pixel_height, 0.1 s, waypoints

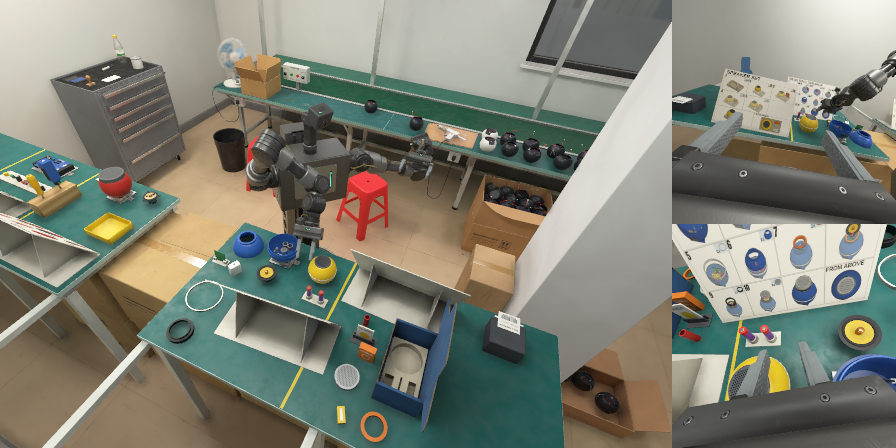R -70 1001 874, -14 72 -68, -97 3 23, 41. L 394 844 1257, -40 7 -91, -91 2 41, 110. Base. Camera 1140, 4 68 73, 100 -5 0

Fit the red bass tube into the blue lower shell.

R311261139497479498499 L413171296 B500500500
